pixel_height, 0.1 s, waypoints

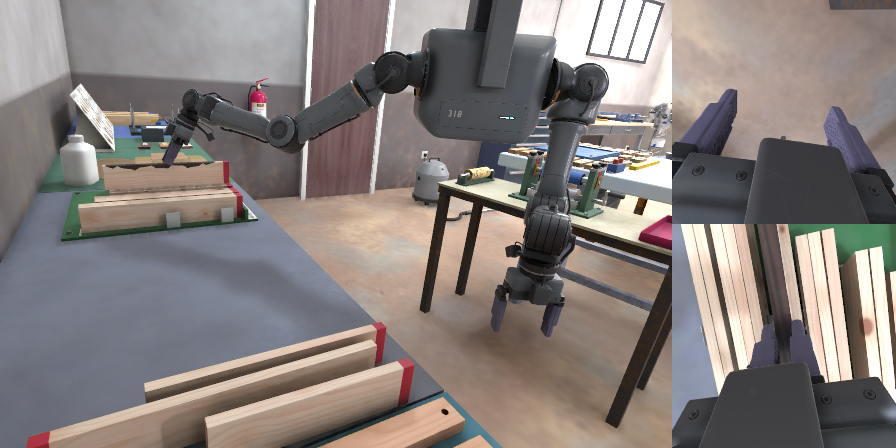R -533 307 1299, -41 88 -22, -47 0 88, 17. L 419 462 696, 0 100 0, -100 0 7, 94. Base. Camera 489, 3 35 93, 100 -7 0

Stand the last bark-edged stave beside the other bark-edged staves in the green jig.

R167158185500501500483 L518324026500500500500 B454471500
